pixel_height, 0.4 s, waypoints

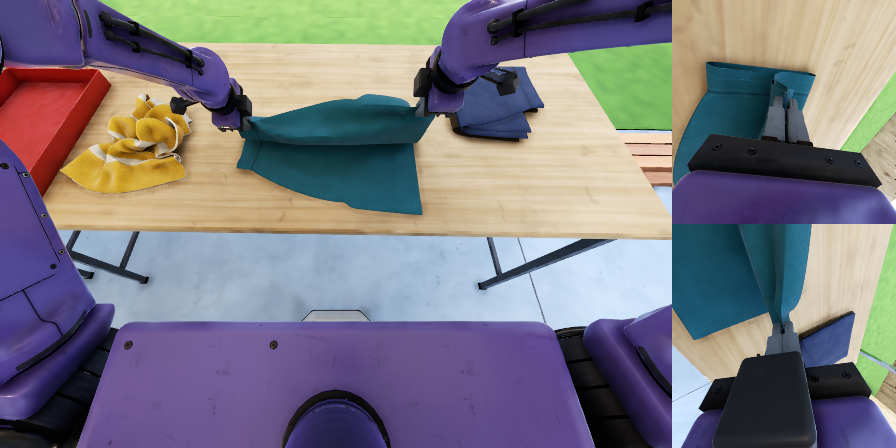R 181 362 440, 0 89 46, 3 -46 89, 4. L -230 457 504, 0 89 46, 1 -46 89, 7. Base. Head 0 64. Camera 544, 0 90 44, 100 0 0

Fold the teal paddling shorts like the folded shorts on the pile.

R419139138511498499496 L244131069512500500501 B501500500 E500500
